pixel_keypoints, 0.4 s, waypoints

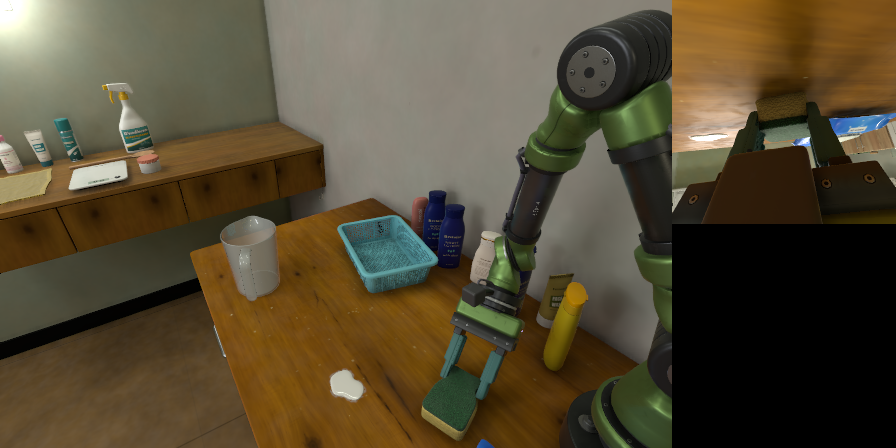R 204 248 567, -38 92 -3, 75 29 -59, 47. Camera 532, -5 -87 -49

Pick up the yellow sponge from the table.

R652615496609708487648738496
